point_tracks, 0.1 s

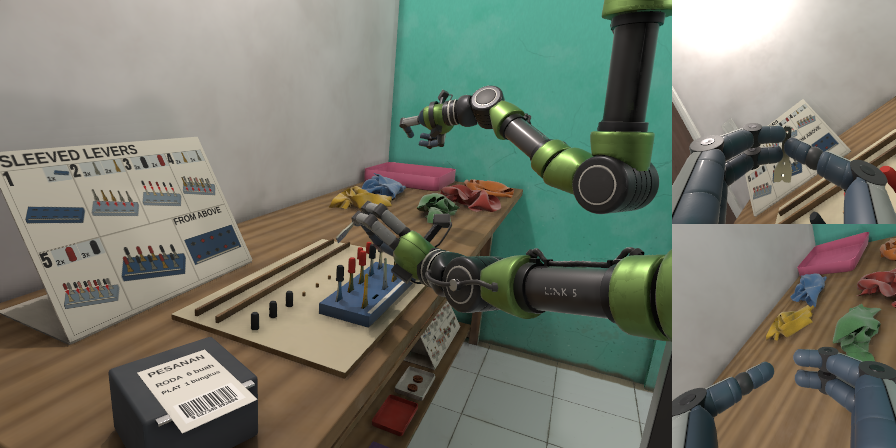R 213 -230 1243, -33 26 91, 92 30 25, 19, tips 0 -18 130, 12 18 130, -12 17 131. L 38 -13 764, -74 -55 40, 16 43 89, 0, tips 0 9 129, 12 -7 131, -12 -8 132. Base. Camera 364, 4 -96 -27
0: (437.8, 116.8, 1.134)
1: (407.8, 135.1, 1.238)
2: (420.4, 140.0, 1.248)
3: (0.000, -0.018, 0.130)
4: (0.012, 0.018, 0.130)
5: (-0.012, 0.017, 0.131)
10: (416.5, 257.3, 0.716)
11: (358.6, 218.0, 0.773)
12: (357.3, 212.5, 0.755)
13: (0.000, 0.009, 0.129)
14: (0.012, -0.007, 0.131)
15: (-0.012, -0.008, 0.132)
base: (0.000, 0.000, 0.000)

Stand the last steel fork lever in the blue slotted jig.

0: (437.7, 116.8, 1.134)
1: (407.8, 135.1, 1.239)
2: (420.3, 140.0, 1.248)
10: (430.5, 260.5, 0.717)
11: (368.2, 227.3, 0.775)
12: (364.5, 225.3, 0.757)
13: (0.000, 0.003, 0.125)
14: (0.012, -0.004, 0.129)
15: (-0.012, -0.003, 0.129)
